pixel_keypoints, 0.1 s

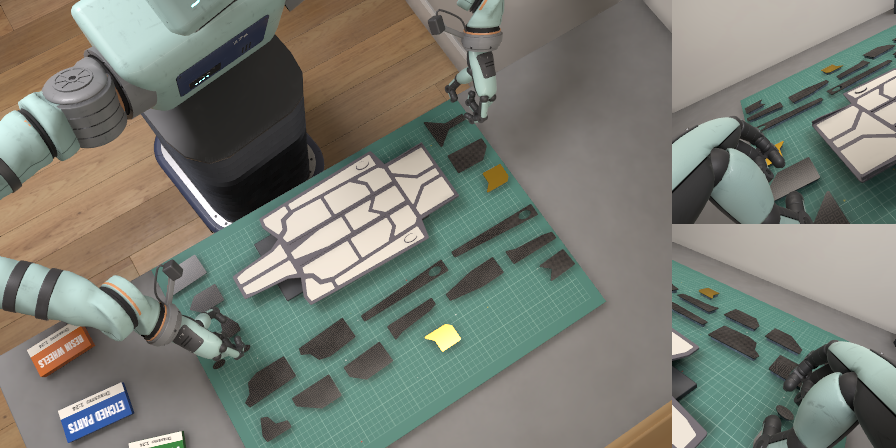R -168 173 935, 40 -5 92, 62 75 -23, 17, tips 14 18 91, 14 58 91, 5 36 63. L 216 -199 1003, -33 47 82, -54 -80 24, 16, tips 13 -18 91, 14 -58 91, 5 -36 62. Base. Camera 1016, 0 -27 -96

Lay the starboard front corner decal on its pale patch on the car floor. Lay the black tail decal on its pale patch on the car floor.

R342693505381651505394673507t500502499i501497499m500500499 L655269549611328539620347540t501496500i500501500m500499501 B500500500
